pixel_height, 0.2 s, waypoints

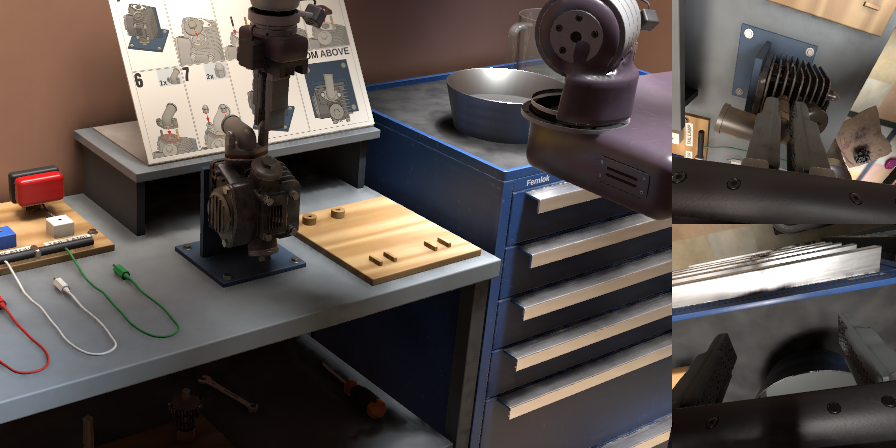R 440 481 1701, 0 100 0, -80 0 -60, 94. L -63 487 1480, -1 100 1, 66 1 -75, 13. Base. Camera 703, 2 40 92, 100 -6 0

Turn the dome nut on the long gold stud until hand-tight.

R597089222500500500500 L271119216499515499487 B500500500
